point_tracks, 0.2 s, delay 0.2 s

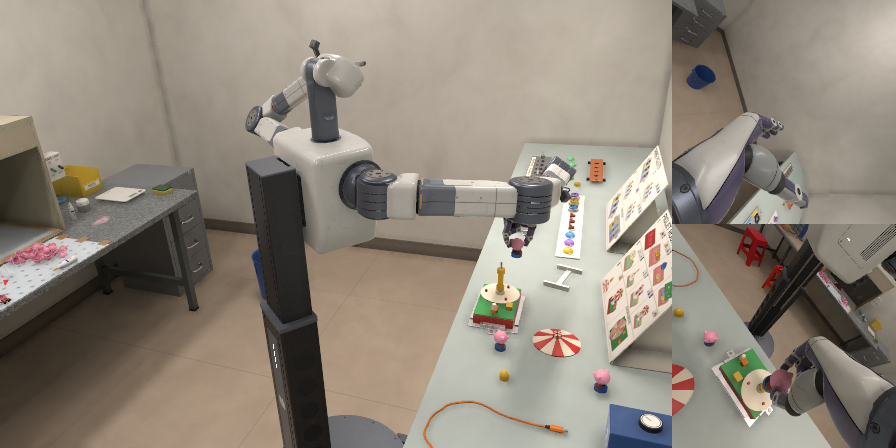R 515 53 1610, 8 91 42, -100 8 2, 18, tips 15 24 124, 16 69 125, 6 45 63, -10 42 56, -22 41 51. L 61 -527 1925, 84 -31 44, 45 -3 -89, 96, tips 15 12 123, 21 -106 124, 4 -106 125, -13 -107 122, -28 -104 102. Base. Camera 990, -8 -91 -42
0: (518.7, 202.6, 1.560)
1: (523.1, 241.0, 1.609)
2: (509.6, 242.1, 1.610)
3: (0.015, 0.024, 0.124)
4: (0.016, 0.069, 0.125)
5: (0.006, 0.045, 0.063)
6: (-0.010, 0.042, 0.056)
7: (-0.022, 0.041, 0.051)
10: (322.8, 74.7, 1.872)
11: (361.4, 62.9, 1.873)
12: (344.9, 72.2, 1.976)
13: (0.015, 0.012, 0.123)
14: (0.021, -0.106, 0.124)
15: (0.004, -0.106, 0.125)
16: (-0.013, -0.107, 0.122)
17: (-0.028, -0.104, 0.102)
base: (0.000, 0.000, 0.000)

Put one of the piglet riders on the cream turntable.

0: (510.9, 220.7, 1.645)
1: (513.0, 257.2, 1.693)
2: (505.0, 257.1, 1.698)
3: (0.016, 0.035, 0.122)
4: (0.017, 0.060, 0.123)
5: (0.006, 0.044, 0.063)
6: (-0.010, 0.042, 0.057)
7: (-0.021, 0.041, 0.052)
10: (322.9, 74.7, 1.872)
11: (361.5, 63.0, 1.873)
12: (345.0, 72.3, 1.977)
